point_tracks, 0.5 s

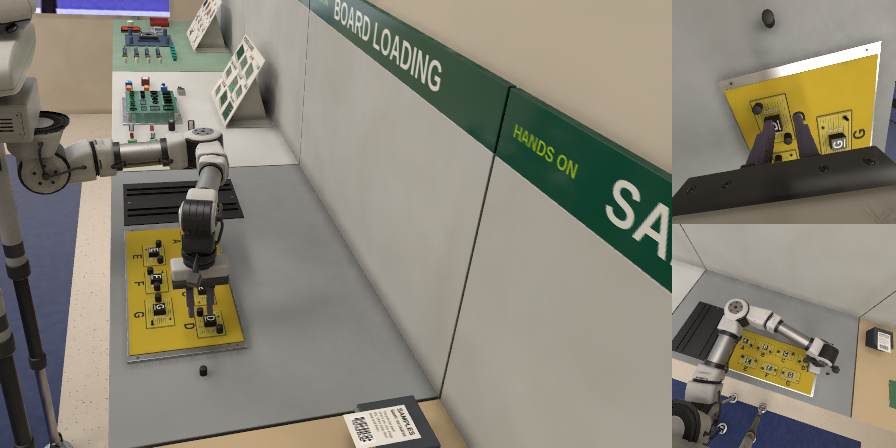R -286 181 1316, -9 87 48, -95 7 -30, 27. Base. Camera 1729, 9 -87 -48
0: (198.4, 260.7, 1.259)
1: (210.7, 307.5, 1.324)
2: (188.1, 310.0, 1.309)
base: (0.000, 0.000, 0.000)

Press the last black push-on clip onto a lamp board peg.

0: (200.2, 296.4, 1.166)
1: (213.4, 345.0, 1.231)
2: (189.1, 348.1, 1.217)
